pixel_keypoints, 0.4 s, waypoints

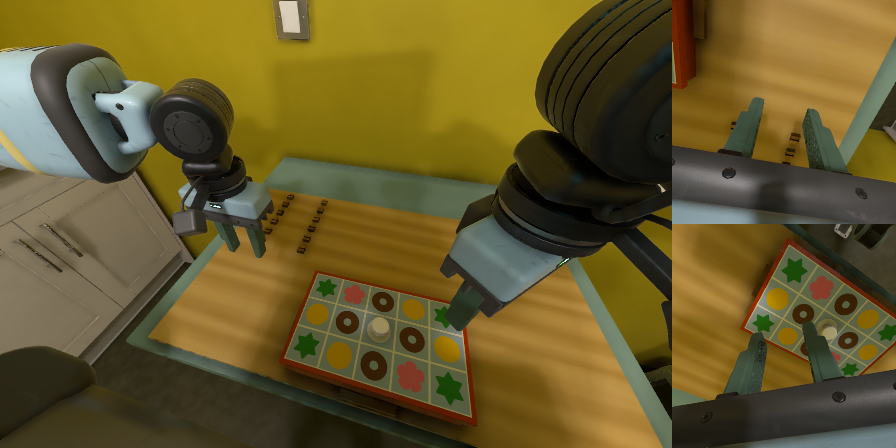R 144 86 250, 1 72 69, -88 34 -34, 36. L -152 38 405, 0 72 69, -96 -18 19, 40. Base. Head 15 44. Camera 409, 0 -72 -69

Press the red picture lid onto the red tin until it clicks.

R760513460689616473654655471 L387444501395526500426537501 B500500500
